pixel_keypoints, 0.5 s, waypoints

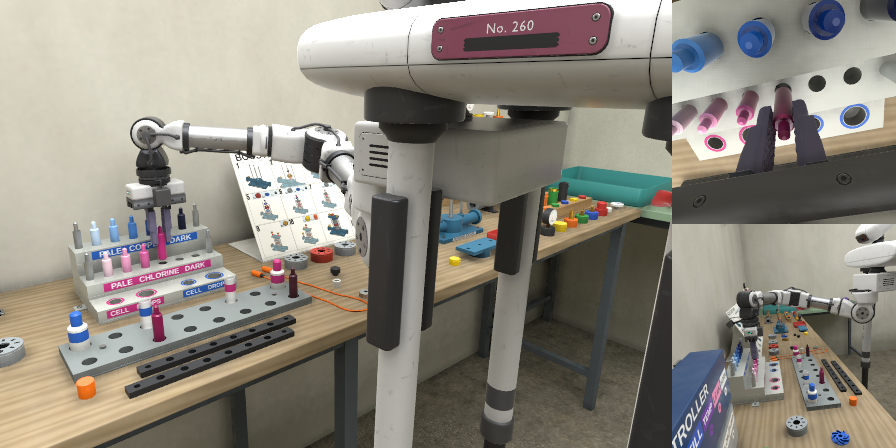R -382 28 1064, 0 96 28, 78 -18 61, 17. Base. Camera 1292, 0 -96 -28

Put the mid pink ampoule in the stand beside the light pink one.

R320457506319538509332534505 B500500500
